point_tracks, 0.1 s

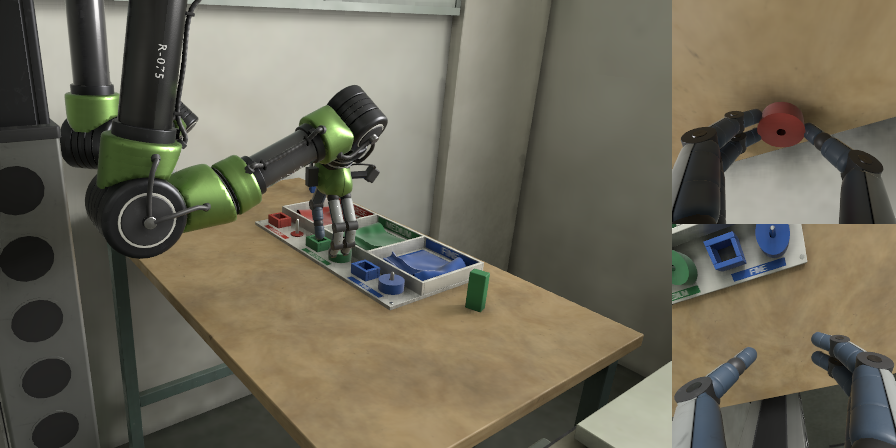R -12 27 988, -4 93 35, 45 33 -83, 60, tips 0 -39 145, 12 38 147, -12 38 146. L -470 -74 1495, -7 82 57, -99 -1 -11, 41, tips 0 28 145, 12 -31 146, -12 -30 146. Base. Camera 513, 4 -93 -35
0: (331.0, 171.7, 0.945)
1: (318.7, 230.4, 1.021)
2: (338.7, 246.6, 0.955)
3: (0.000, -0.039, 0.145)
4: (0.012, 0.038, 0.147)
5: (-0.012, 0.038, 0.146)
10: (151.9, 154.6, 1.427)
11: (145.1, 194.8, 1.492)
12: (169.0, 195.2, 1.498)
13: (0.000, 0.028, 0.145)
14: (0.012, -0.031, 0.146)
15: (-0.012, -0.030, 0.146)
base: (0.000, 0.000, 0.000)

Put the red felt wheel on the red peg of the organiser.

0: (331.1, 171.7, 0.945)
1: (318.7, 230.3, 1.021)
2: (338.9, 246.7, 0.954)
5: (-0.012, 0.039, 0.147)
10: (158.3, 139.4, 1.403)
11: (154.8, 181.0, 1.469)
12: (172.9, 181.6, 1.472)
13: (0.000, 0.013, 0.141)
14: (0.012, -0.020, 0.144)
15: (-0.012, -0.018, 0.143)
